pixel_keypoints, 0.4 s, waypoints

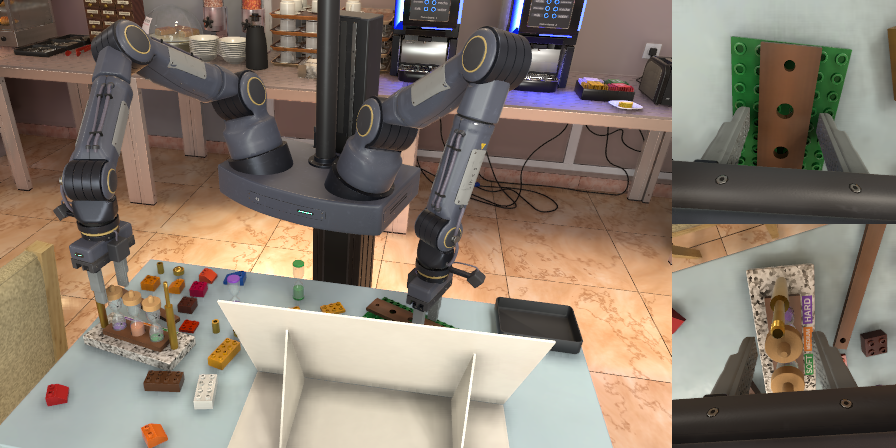R -424 122 1039, -3 88 48, 35 -44 82, 49. L 184 204 1130, -3 87 48, -58 38 -72, 60. Base. Camera 742, 3 -88 -48

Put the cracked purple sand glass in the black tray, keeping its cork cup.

R266513502271601517282589485 L594574500 B500500500
